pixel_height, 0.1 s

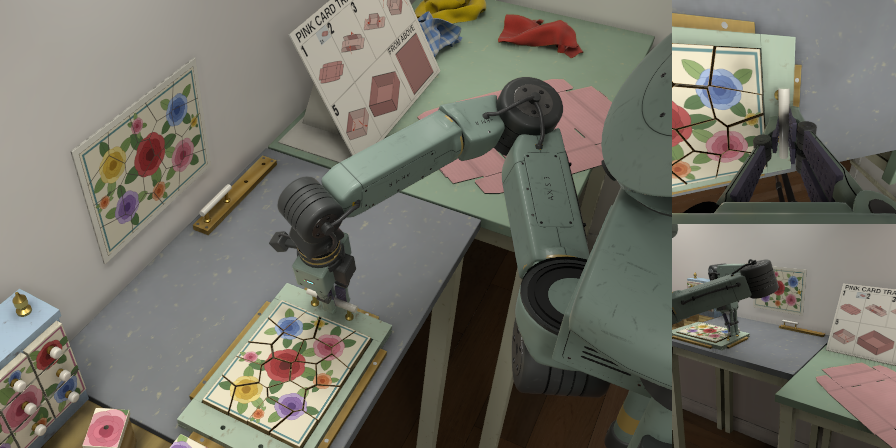R -12 926 837, 11 97 22, 46 -25 85, 10. Base. Camera 976, 0 67 74, 100 1 0

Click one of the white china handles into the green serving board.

R331299047500500500490 B500500500
